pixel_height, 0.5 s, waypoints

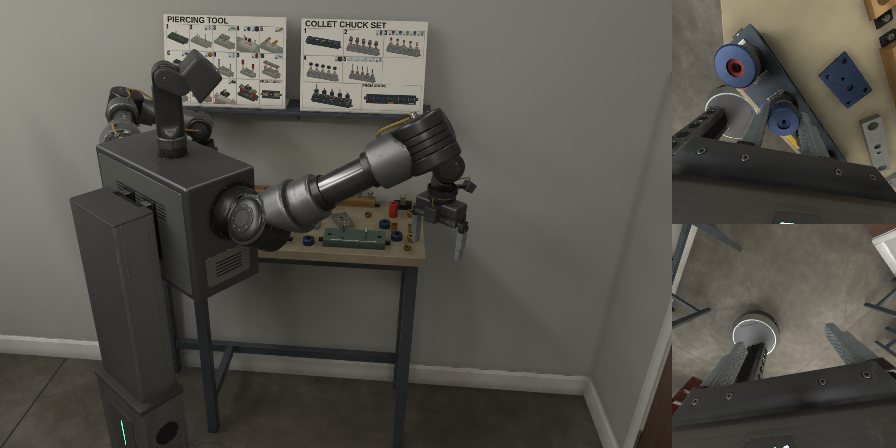R 248 716 1270, 0 100 0, 73 0 -68, 110. L -419 926 1884, 0 100 0, 81 0 58, 40. Base. Camera 1032, 1 46 89, 100 -1 0

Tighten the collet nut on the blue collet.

R436244317500500500500 L207206107500632501490 B500500500
